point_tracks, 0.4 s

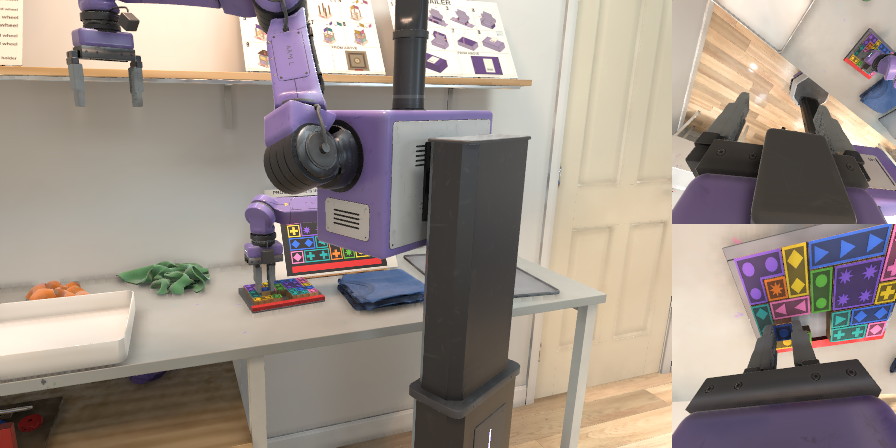R -196 172 1330, -1 97 23, 91 -9 41, 24. L -429 -235 919, 0 97 23, 72 -16 67, 94. Base. Camera 526, 0 -97 -23
0: (262.5, 243.4, 1.302)
1: (255.8, 286.6, 1.320)
2: (271.5, 284.4, 1.339)
10: (101.7, 32.0, 0.891)
11: (138.5, 99.7, 0.957)
12: (76.1, 98.9, 0.880)
base: (0.000, 0.000, 0.000)

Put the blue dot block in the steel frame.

0: (262.7, 246.7, 1.304)
1: (257.1, 289.7, 1.324)
2: (270.4, 287.8, 1.339)
10: (101.9, 32.0, 0.891)
11: (138.7, 99.7, 0.957)
12: (76.2, 98.9, 0.880)
